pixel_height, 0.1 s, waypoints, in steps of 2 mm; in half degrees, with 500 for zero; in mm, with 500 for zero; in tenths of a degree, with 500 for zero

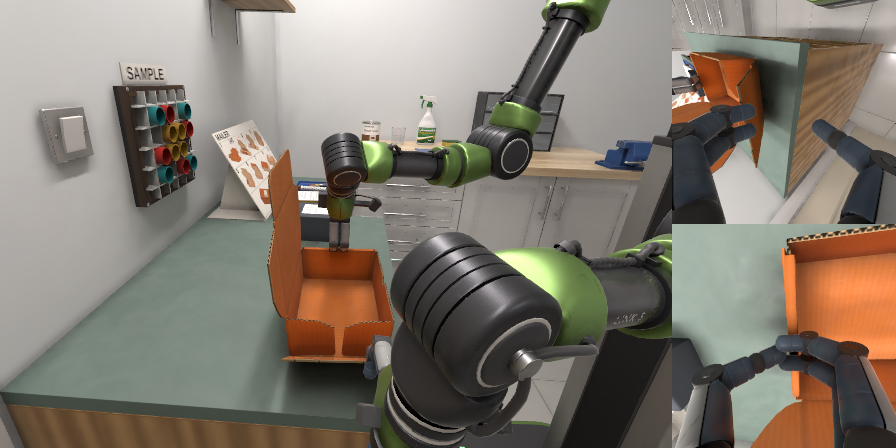R 15 347 706, -1 100 9, 1 9 -100, 0, tips 0 -6 128, 12 1 127, -12 1 127. L 56 335 284, -10 71 69, -9 69 -72, 57, tips 0 38 135, 12 -37 136, -12 -36 136. Base. Camera 1240, 1 38 93, 100 -3 0

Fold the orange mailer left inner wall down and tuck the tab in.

R337251443500500499501t500500500i500502503m500502503 L373405443500500500499t500500500i500500500m500500500 B500500500
